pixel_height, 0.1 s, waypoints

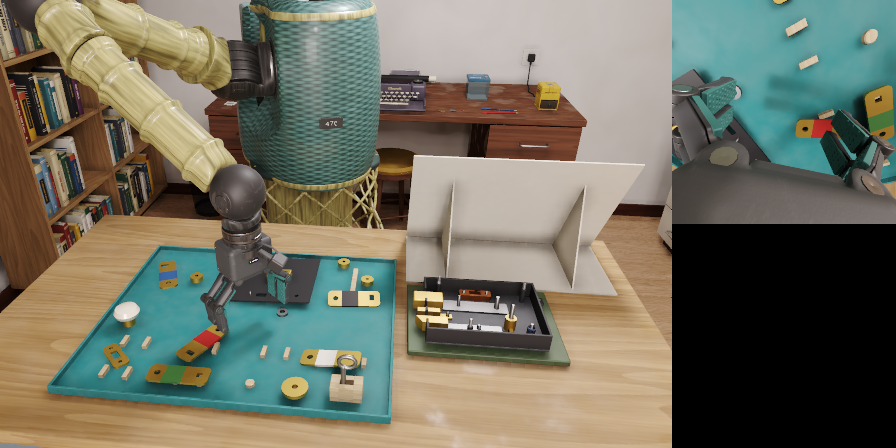R -154 585 763, 0 100 0, -75 0 -66, 112. Base. Camera 641, 0 48 88, 100 0 0

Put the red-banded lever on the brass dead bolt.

R207321046500483500500 B501500500
